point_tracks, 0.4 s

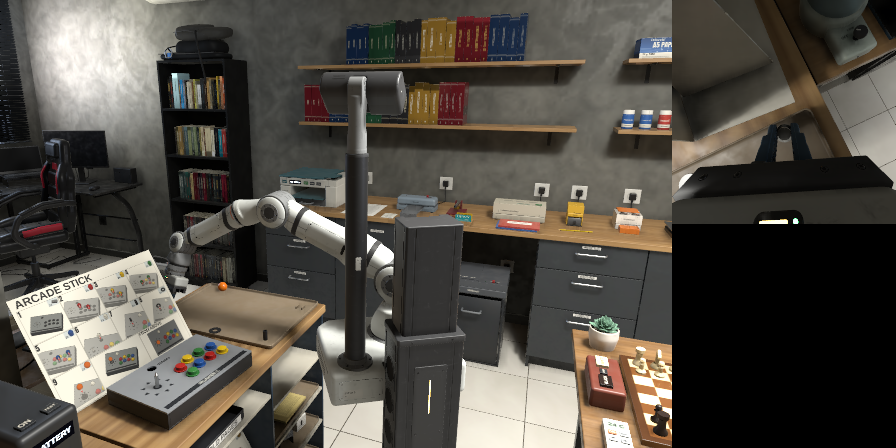R -555 277 1576, -27 96 -3, -73 -19 66, 18. Base. Camera 1533, 0 -96 -27
0: (173.3, 273.2, 1.580)
1: (165.7, 310.9, 1.563)
2: (159.7, 307.3, 1.589)
base: (0.000, 0.000, 0.000)

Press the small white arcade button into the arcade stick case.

0: (173.5, 270.6, 1.578)
1: (164.5, 307.6, 1.567)
2: (161.4, 305.7, 1.580)
